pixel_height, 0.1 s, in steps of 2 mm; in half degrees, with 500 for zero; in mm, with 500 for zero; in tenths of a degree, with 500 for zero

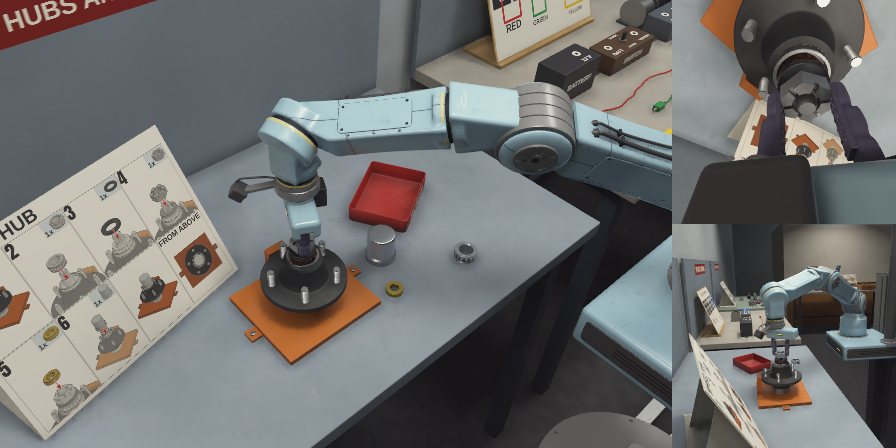R -58 736 756, 1 100 -1, 21 -1 -98, 35. Base. Camera 1755, 0 69 72, 100 0 0

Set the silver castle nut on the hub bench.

R296231510500466500465 B500500500
